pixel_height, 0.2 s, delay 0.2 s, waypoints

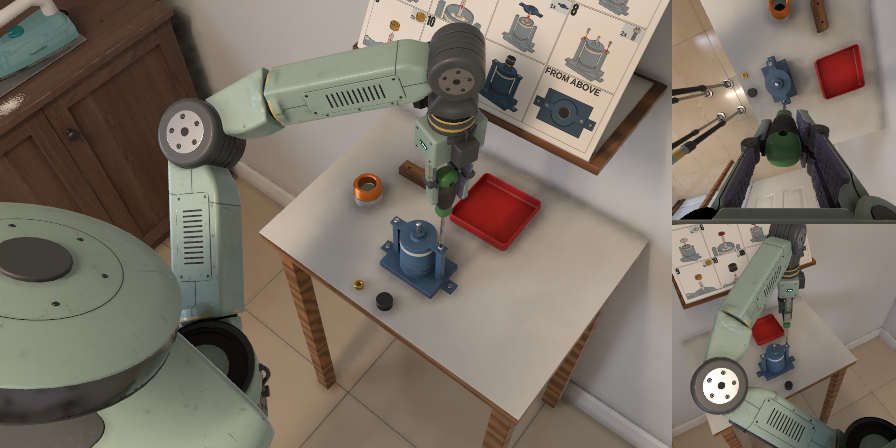R 88 788 623, -2 100 1, 89 1 46, 31. Base. Camera 1064, -8 81 58, 100 10 0

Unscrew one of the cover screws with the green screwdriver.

R440180293500528499470 B500500500
